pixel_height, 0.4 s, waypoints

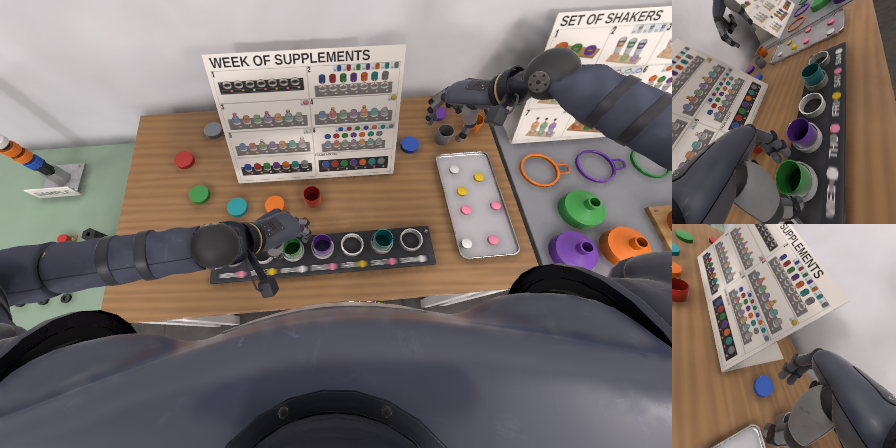R 252 522 441, 0 100 0, -72 0 70, 59, tips 15 10 125, 24 83 125, 6 84 126, -10 40 66, -21 39 59. L -103 619 189, 0 100 0, -73 0 -68, 52, tips 15 -13 124, 24 -79 126, 6 -80 125, -10 -42 57, -22 -41 51. Base. Head -6 69. Camera 674, 0 93 36, 100 0 0

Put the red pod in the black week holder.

R445126152500500500501t500500500i500500500m500500500r500500500l500500499 L293224090500500500507t500503500i500496500m500497500r500501505l501502505 B500500500 E500500
